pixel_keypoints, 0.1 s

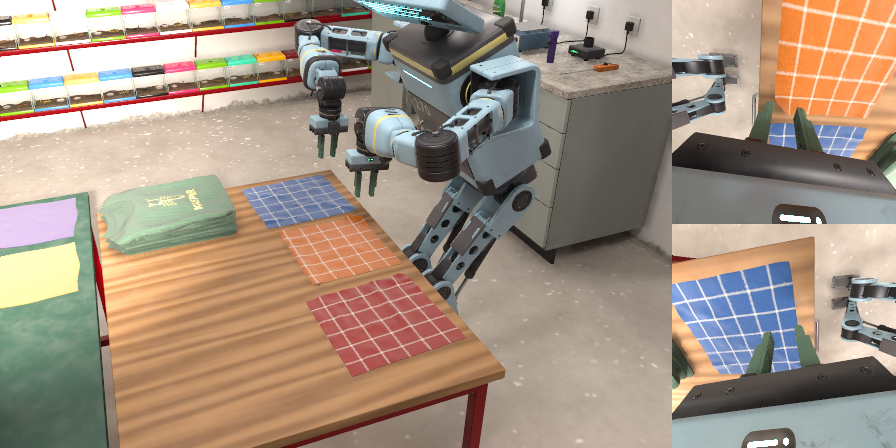R -29 -221 1962, -7 88 47, 89 -15 42, 30. L 79 -89 1744, -6 88 47, -96 8 -27, 30. Base. Camera 1693, -2 -86 -50

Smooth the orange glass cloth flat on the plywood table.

R493339500 L531391500 B499531501
